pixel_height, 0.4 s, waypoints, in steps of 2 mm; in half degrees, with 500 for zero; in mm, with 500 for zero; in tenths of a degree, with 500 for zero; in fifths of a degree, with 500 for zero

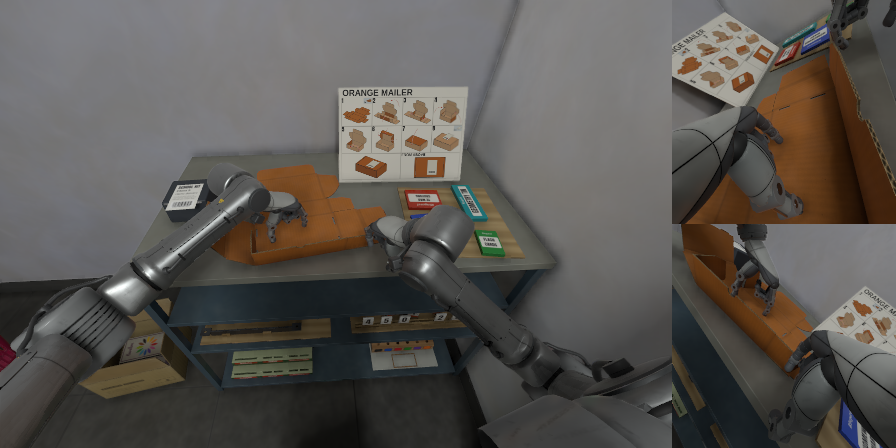R 104 525 442, -6 99 11, -46 -13 88, 40, tips 13 12 129, 16 89 130, 7 47 80, -11 43 72. L -129 553 553, 0 100 1, -76 1 -65, 57, tips 11 -1 133, 16 -101 136, 7 -47 80, -11 -44 71. Base. Head -19 43. Camera 1410, 0 69 72, 100 0 0

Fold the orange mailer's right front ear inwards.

R364239437502500500499t500500500i500500500m500500501r500501499 L289235420499500499501t500500500i500499500m500500500r500500500 B500500499 E501500
